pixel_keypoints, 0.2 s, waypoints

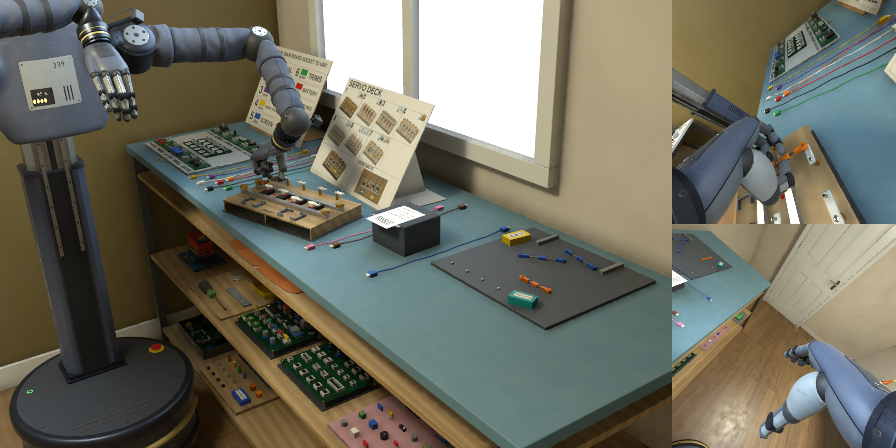R -446 -242 1562, 5 92 40, 53 31 -79, 96, tips 15 -12 123, 21 106 124, 4 106 125, -13 107 122, -28 104 102. L -172 -113 2020, 0 90 43, 77 28 -58, 1, tips 18 -35 106, 19 -56 108, 6 -45 65, -10 -42 57, -21 -41 52. Base. Camera 1544, -5 -92 -40

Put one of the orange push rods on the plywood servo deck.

R278240500279319500296335500t500500500 L434373500439438499432435501t500504500i500496499m500500500r500500500l500500500
